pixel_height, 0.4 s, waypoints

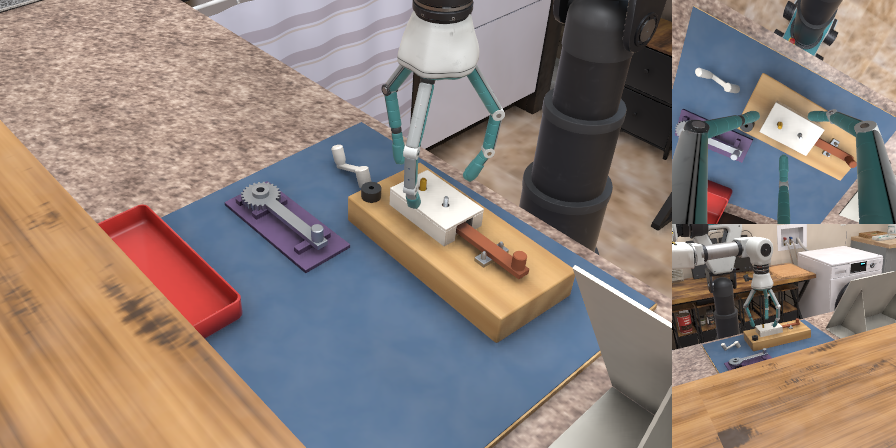R 102 536 723, 0 100 0, 60 0 -80, 84, tips 0 -49 200, 41 24 200, -42 24 199. Camera 636, -1 64 76, 100 1 0

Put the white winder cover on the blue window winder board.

R426194071500500500501t500500500i500500500m500500500
